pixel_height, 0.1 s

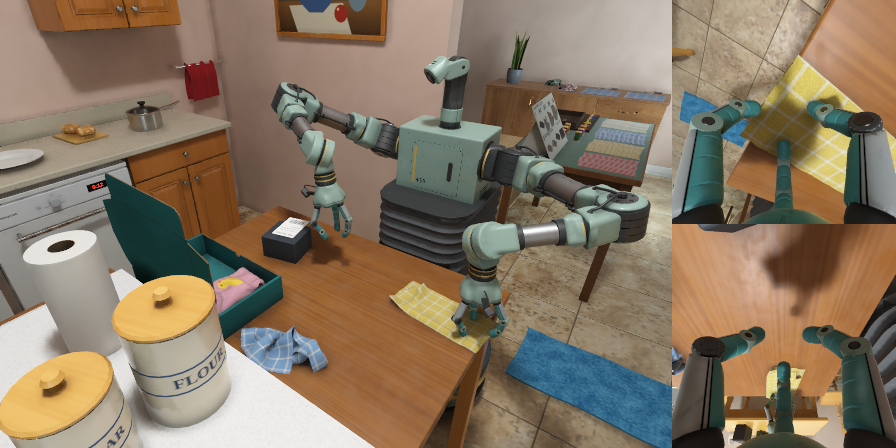R -11 589 987, 16 98 -12, 92 -10 38, 49, tips 0 -33 147, 28 16 146, -28 16 146. L 331 692 704, 7 100 -5, -92 4 -38, 60, tips 0 38 147, 33 -19 147, -33 -19 147. Base. Camera 710, -1 50 87, 100 1 0

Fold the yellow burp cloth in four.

R330227130501500502501t500500500i500500500m500500500 L482328018500500500501t500500500i500500500m501500500 B500500500
